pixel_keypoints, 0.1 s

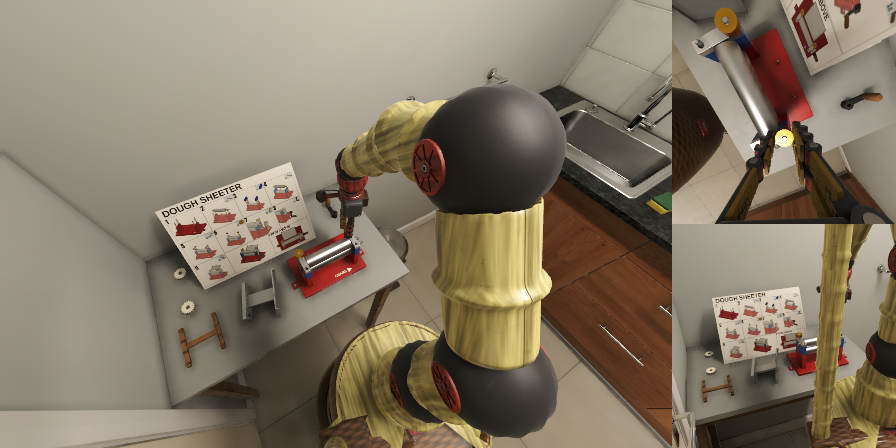R 39 15 854, -1 57 82, -12 -82 56, 26. Base. Camera 1732, 0 -57 -82

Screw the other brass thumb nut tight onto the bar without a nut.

R513470500511509508511501492 B500500500
